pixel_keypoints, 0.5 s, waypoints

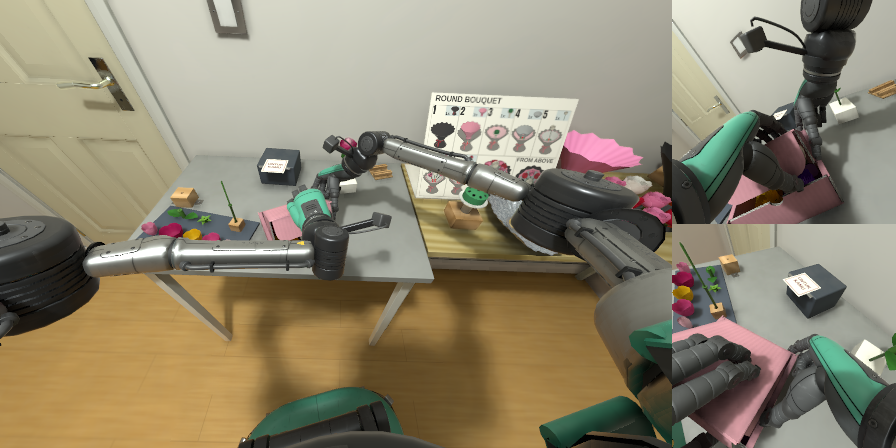R -41 -48 615, -27 89 36, -58 -45 68, 68, tips 17 -12 122, 15 99 125, 7 43 74, -10 40 66, -21 39 60. L -46 -25 539, -6 18 98, 37 92 -14, 71, tips 15 -1 126, 21 -85 126, 4 -89 125, -12 -87 122, -28 -89 109. Base. Camera 489, 3 -67 -75

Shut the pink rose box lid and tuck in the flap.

R496412507491485518477469499t493508501i500489503m500500500r500500500l500500500 L474452528484502513472461523t501492502i500500500m500500500r500499500l500499500 B500500500
